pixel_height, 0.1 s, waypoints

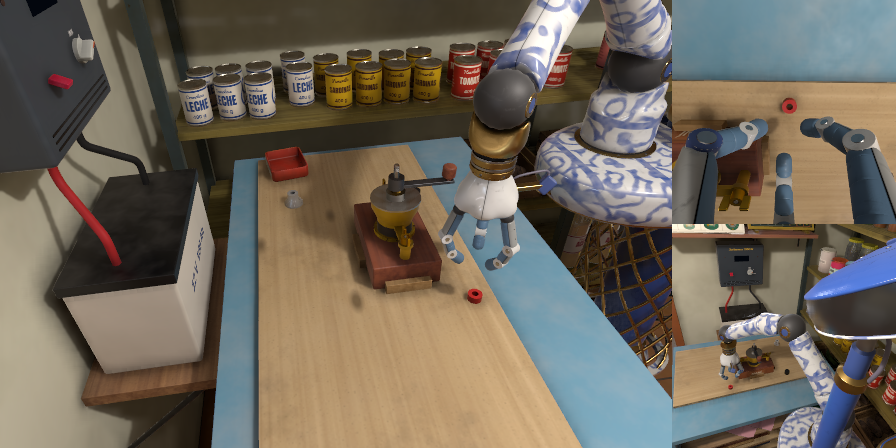R 200 483 557, -1 100 -1, -37 -1 -93, 39, tips 0 -27 146, 24 14 146, -24 14 146. Base. Camera 593, -3 60 80, 100 5 0

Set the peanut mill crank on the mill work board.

R439181209500502499501t500500500i500500500m499500500 B500500500
